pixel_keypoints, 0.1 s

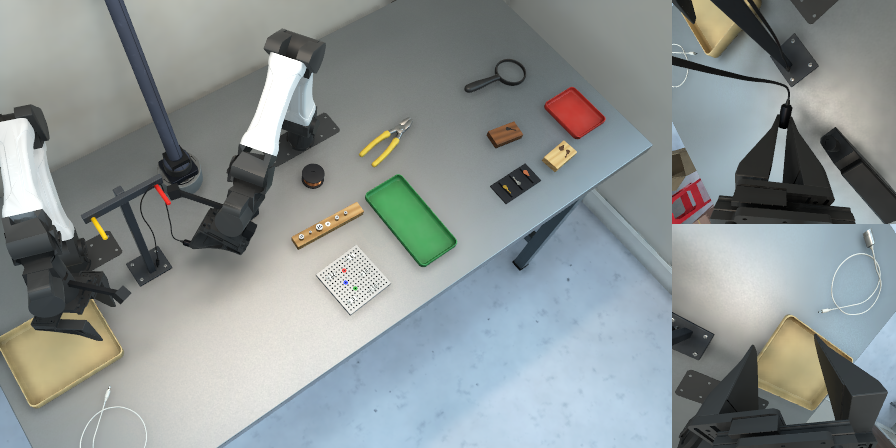R -449 186 1314, 12 65 75, -11 76 -64, 75. L -297 38 1421, -50 63 59, 13 -62 77, 13. Camera 1407, 8 -45 -89

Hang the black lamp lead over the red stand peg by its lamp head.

L379477506358525505354538508
